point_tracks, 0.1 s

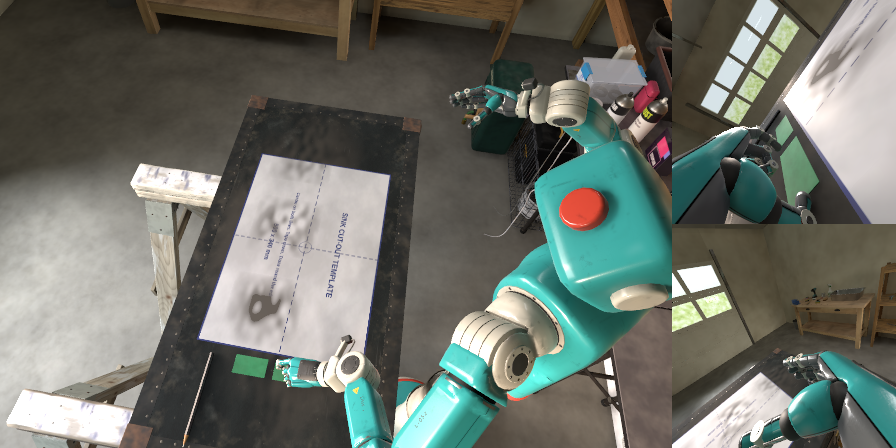R 223 -198 781, -89 42 19, -24 -77 59, 63, tips 10 -8 81, 14 69 82, 3 70 83, -8 70 80, -19 69 68. L -82 287 866, -34 45 83, 93 31 21, 29, tips 10 -3 72, 10 -56 73, 4 -28 49, -7 -26 44, -14 -26 39. Camera 2035, 4 -52 -85
0: (528.2, 76.8, 0.758)
1: (472.1, 125.4, 0.756)
2: (452.6, 95.7, 0.805)
3: (0.010, -0.008, 0.081)
4: (0.014, 0.069, 0.082)
5: (0.003, 0.070, 0.083)
6: (-0.008, 0.070, 0.080)
7: (-0.019, 0.069, 0.068)
10: (311.2, 358.5, 0.766)
11: (304.9, 373.7, 0.871)
12: (281.2, 367.6, 0.860)
13: (0.010, -0.003, 0.072)
14: (0.010, -0.056, 0.073)
15: (0.004, -0.028, 0.049)
16: (-0.007, -0.026, 0.044)
17: (-0.014, -0.026, 0.039)

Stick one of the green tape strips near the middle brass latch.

0: (527.9, 76.8, 0.758)
1: (471.8, 125.4, 0.756)
2: (452.3, 95.7, 0.805)
10: (310.4, 358.9, 0.767)
11: (303.1, 373.7, 0.871)
12: (280.9, 367.9, 0.861)
13: (0.010, -0.007, 0.072)
17: (-0.013, -0.026, 0.039)
